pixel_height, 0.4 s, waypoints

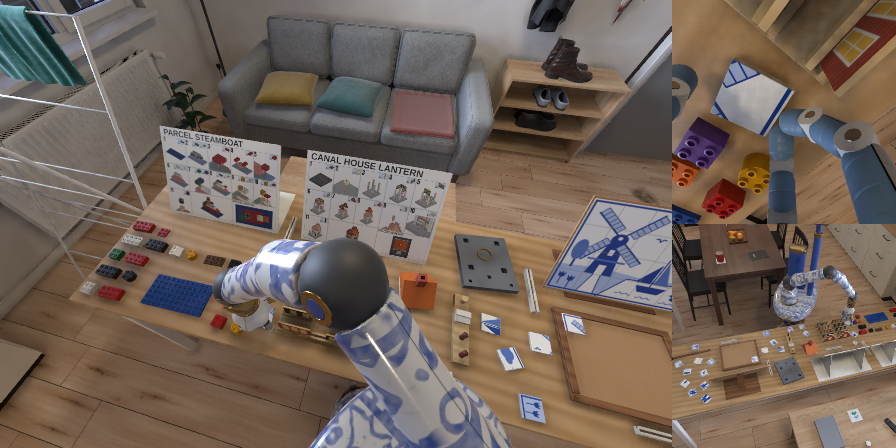R -202 754 220, 0 100 1, -7 1 -100, 40, tips 0 -71 147, 6 2 145, -7 2 146. Base. Head 45 54. Camera 788, 0 81 59, 100 0 0

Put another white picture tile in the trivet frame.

R259326023501500500484t500501500i496499498m504499498 B500500500
